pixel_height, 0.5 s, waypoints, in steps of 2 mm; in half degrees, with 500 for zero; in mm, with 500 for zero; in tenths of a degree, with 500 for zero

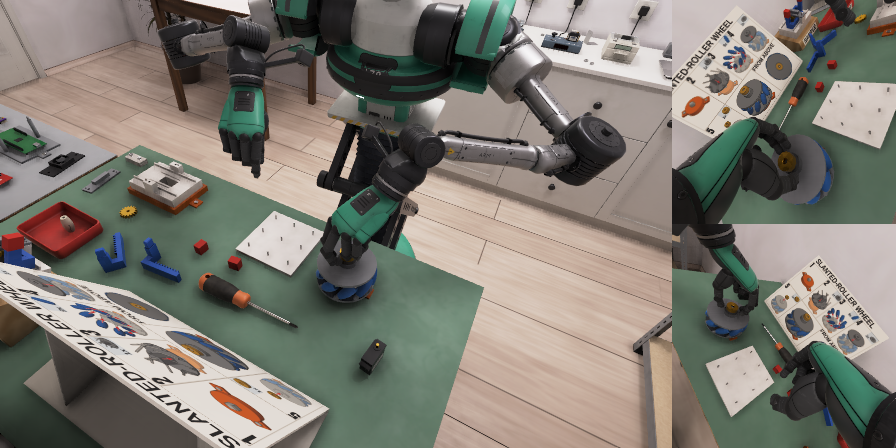R -129 420 590, 0 100 -1, 0 -1 -100, 16, tips 15 25 125, 15 68 126, 6 44 74, -10 41 66, -21 39 59. L 43 496 446, 0 100 0, 86 0 51, 36, tips 15 -21 124, 24 -72 125, 6 -72 125, -9 -40 66, -22 -39 59. Base. Camera 1408, 3 69 72, 100 -4 0

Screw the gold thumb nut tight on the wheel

R257164494500500500499t500500500i500500500m500500500r500500499l500500499 L346250456499397501486t499493500i500509500m500505500r500500500l500500500 B500500500
